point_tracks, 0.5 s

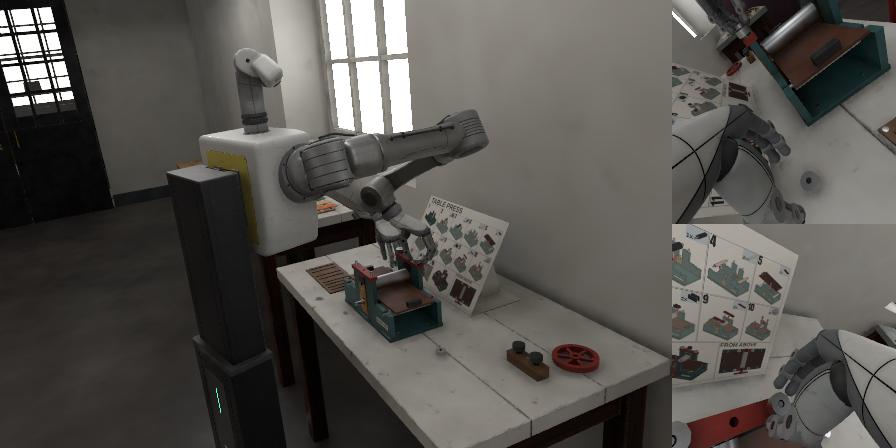R 247 99 1591, 11 95 30, 92 2 -39, 31, tips 15 26 134, 25 73 135, 6 74 135, -12 74 131. L 193 131 1923, 11 95 30, -39 -24 89, 59, tips 12 -13 134, 25 -88 136, 7 -88 136, -12 -89 131. Base. Camera 794, -11 -95 -31
0: (414.5, 218.1, 1.554)
1: (408.7, 255.6, 1.600)
2: (425.3, 256.3, 1.581)
3: (0.015, 0.026, 0.134)
4: (0.025, 0.073, 0.135)
5: (0.006, 0.074, 0.135)
6: (-0.012, 0.074, 0.131)
10: (385.1, 227.8, 1.886)
11: (382.8, 255.7, 1.958)
12: (393.1, 262.2, 1.888)
13: (0.012, -0.013, 0.134)
14: (0.025, -0.088, 0.136)
15: (0.007, -0.088, 0.136)
16: (-0.012, -0.089, 0.131)
base: (0.000, 0.000, 0.000)

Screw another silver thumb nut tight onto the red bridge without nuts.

0: (413.9, 218.1, 1.553)
1: (408.4, 255.6, 1.600)
2: (424.5, 256.3, 1.581)
3: (0.015, 0.029, 0.134)
4: (0.025, 0.074, 0.135)
10: (385.1, 227.7, 1.885)
11: (382.8, 255.6, 1.957)
12: (393.1, 262.1, 1.887)
13: (0.013, -0.013, 0.134)
15: (0.007, -0.088, 0.135)
